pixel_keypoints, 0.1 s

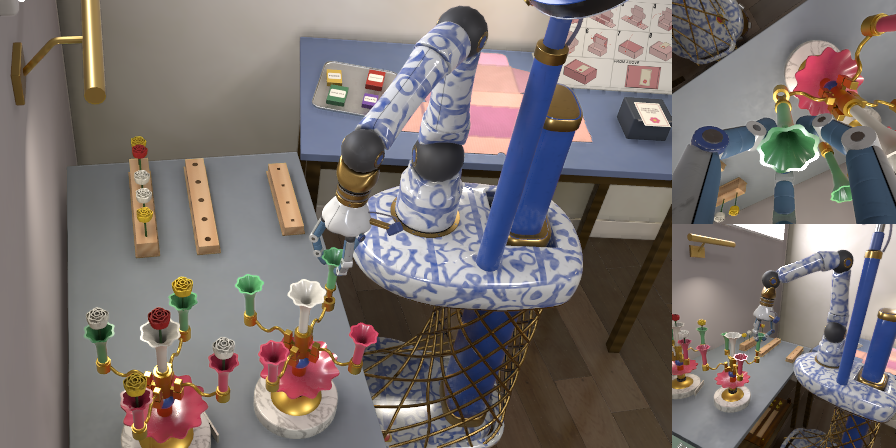R 1 70 1671, -18 78 60, -72 31 -62, 23, tips 0 -16 146, 17 11 146, -18 11 146. Base. Camera 1489, 10 -73 -68

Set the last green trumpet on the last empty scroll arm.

R512481501505552498495560504t500504498i492496496m508497497
